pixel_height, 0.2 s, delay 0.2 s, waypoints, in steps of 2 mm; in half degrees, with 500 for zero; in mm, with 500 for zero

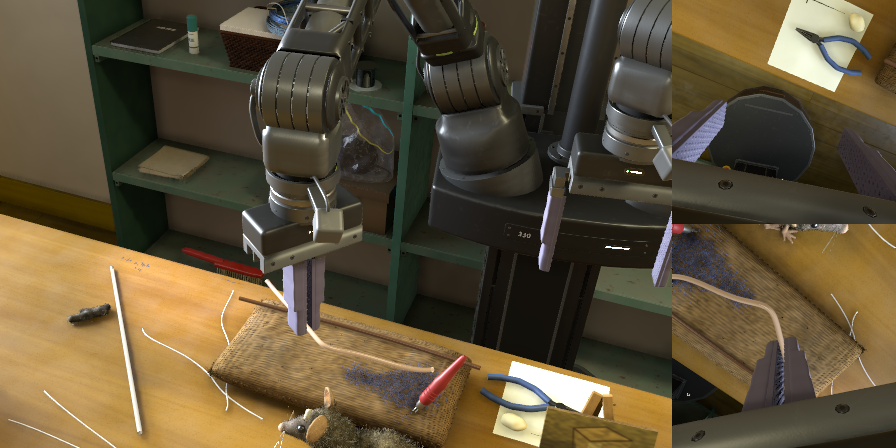R -21 533 614, 1 100 1, -85 1 -52, 5. L 304 485 657, 0 100 0, -98 0 20, 110. Camera 1526, 1 56 83, 100 -3 0

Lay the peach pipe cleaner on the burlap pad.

R296348476499500501496 L602263521
